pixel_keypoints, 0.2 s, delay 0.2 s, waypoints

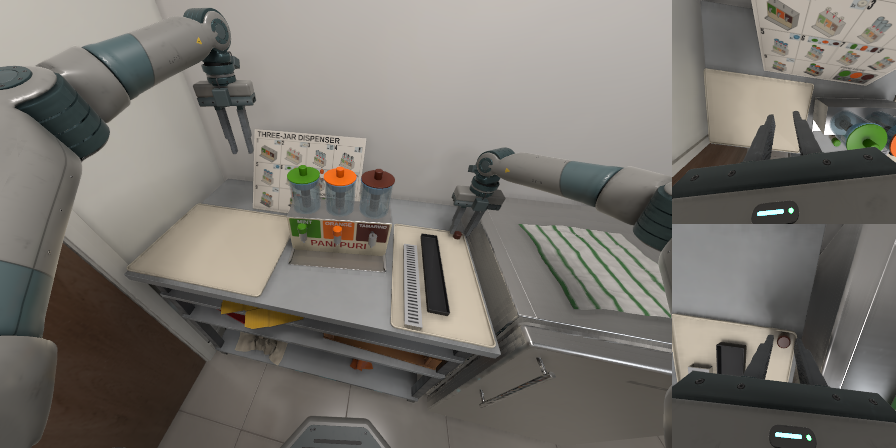R 433 23 783, 0 73 68, 98 14 -15, 39. L -272 -219 651, 0 74 68, 100 -5 5, 34. Base. Head 2 42. Camera 581, 0 -74 -67

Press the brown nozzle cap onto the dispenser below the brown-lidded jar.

R635471511612509509630513509 L393318499415386499397387499 B500500500
